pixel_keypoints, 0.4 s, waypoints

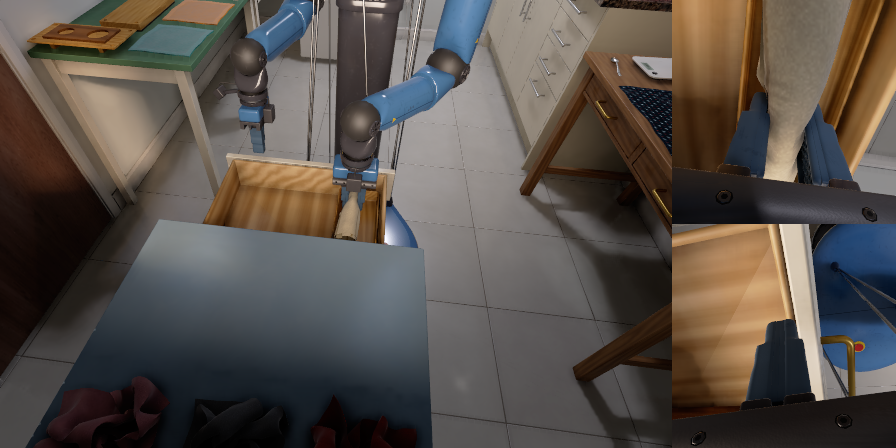R -199 -198 937, -4 74 67, 12 -67 74, 0. L 40 -51 858, -3 65 76, 99 11 -6, 25. Base. Camera 727, 3 -65 -76

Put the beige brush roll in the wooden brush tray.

R418318500422388497425381503 L519426530523482527508480527 B500500500
